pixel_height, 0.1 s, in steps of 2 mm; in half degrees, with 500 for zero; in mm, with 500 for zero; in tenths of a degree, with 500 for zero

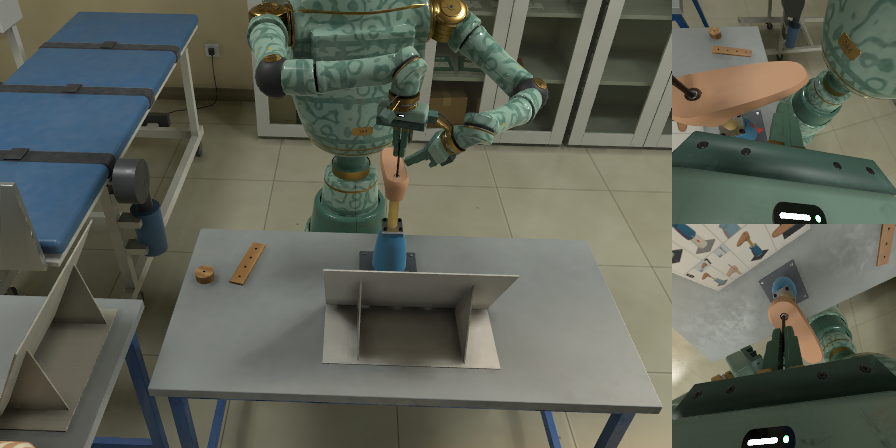R 160 753 1222, 1 100 0, -96 1 29, 4. L 202 837 1313, -69 64 34, 44 1 90, 0. Base. Camera 1868, 1 62 78, 100 -1 0

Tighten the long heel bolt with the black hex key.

R398150557500440500496 L409159515500500500501 B500500500
